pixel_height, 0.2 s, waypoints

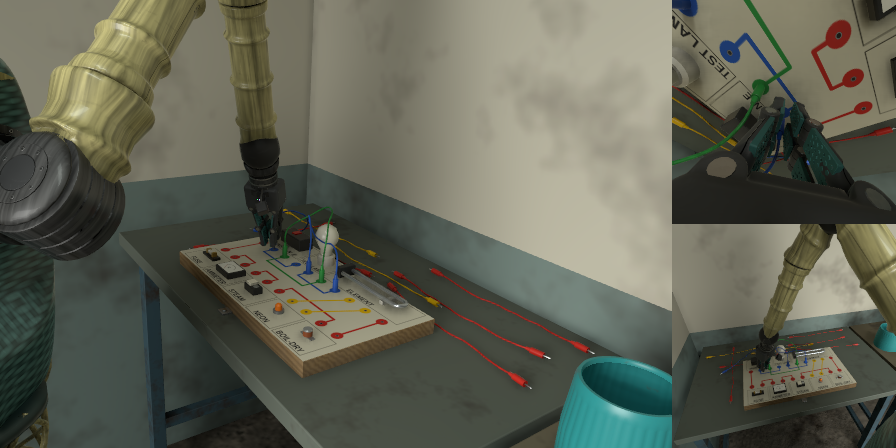R -129 488 1313, 9 95 29, -96 0 28, 11. Base. Camera 566, 2 33 95, 100 -5 0

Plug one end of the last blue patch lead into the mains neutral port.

R270237069499500500489 B500500500
